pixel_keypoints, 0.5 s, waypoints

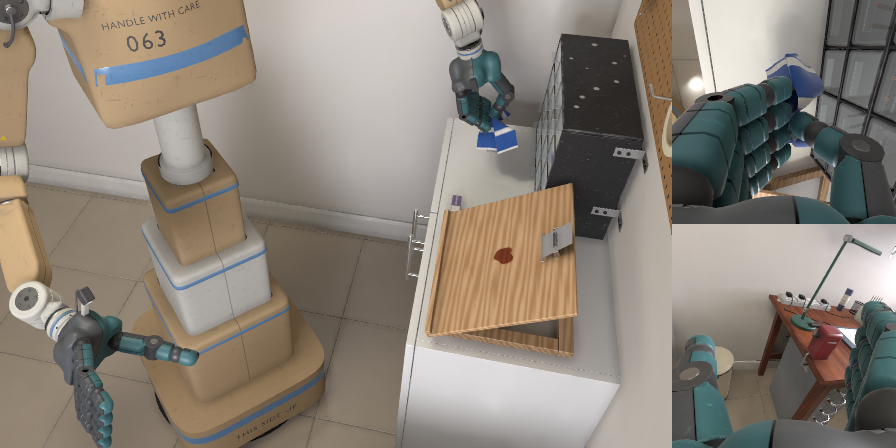R -317 267 1071, 82 46 -34, -53 37 -76, 156, tips 0 -96 181, 43 93 184, 14 93 184, -14 93 184, -43 93 184. L 371 -276 1594, 36 64 68, 92 -12 -37, 0, tips 0 20 178, 43 -2 183, 14 -2 183, -14 -2 183, -43 -2 183. Camera 1920, -1 -70 -71

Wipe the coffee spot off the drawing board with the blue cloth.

R259683500346697500266787500 L638273500652330500644332500t500478490i500510496m500510496r500510496l500508496
